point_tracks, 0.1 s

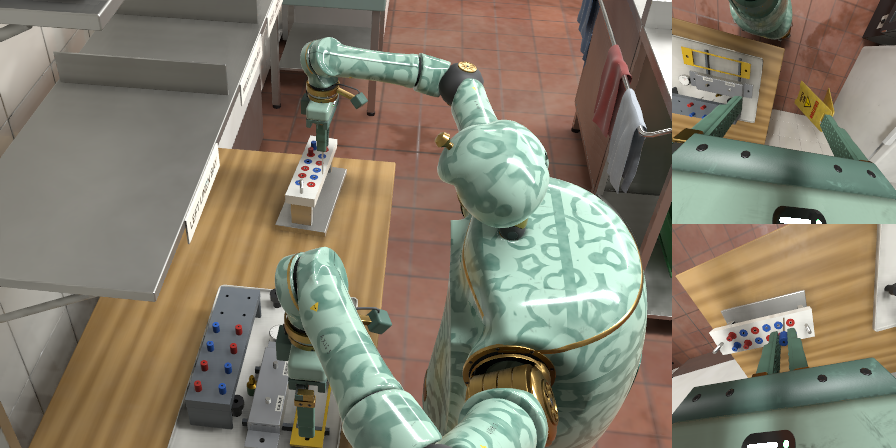R -29 -178 1719, -2 76 65, -21 63 -74, 12. L -32 227 1059, -2 75 66, -11 65 -75, 110. Base. Camera 1221, 2 -75 -66
0: (322.0, 95.1, 1.641)
1: (323.4, 138.3, 1.730)
2: (320.1, 146.3, 1.707)
10: (311.5, 331.8, 0.980)
11: (305.2, 431.2, 1.010)
12: (317.8, 353.3, 1.107)
base: (0.000, 0.000, 0.000)

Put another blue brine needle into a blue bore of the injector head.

0: (321.2, 81.6, 1.680)
1: (322.2, 124.7, 1.770)
2: (319.4, 131.6, 1.748)
10: (311.0, 332.0, 0.980)
11: (304.8, 431.4, 1.010)
12: (317.4, 353.4, 1.107)
